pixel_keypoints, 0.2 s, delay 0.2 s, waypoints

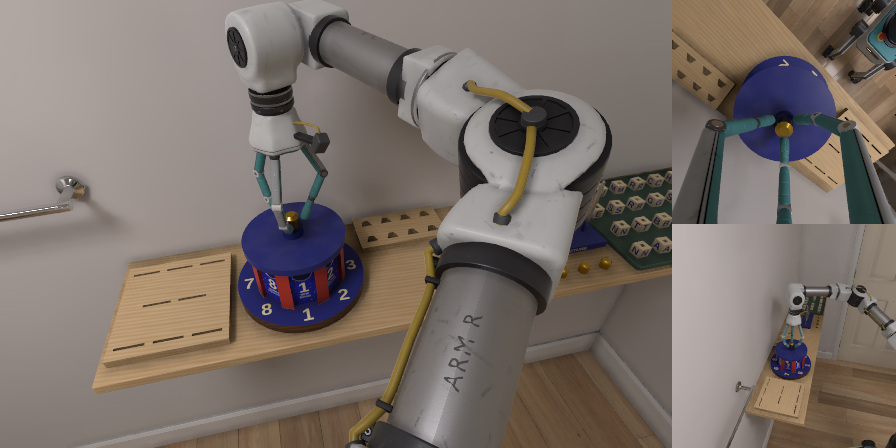R -77 -10 693, 5 75 65, -92 30 -27, 33, tips 0 -22 199, 20 12 199, -20 12 200. Base. Camera 592, -7 -77 -64

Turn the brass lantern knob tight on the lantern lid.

R445401501458474521452507478t500500500i500500500m499499500 B500500500
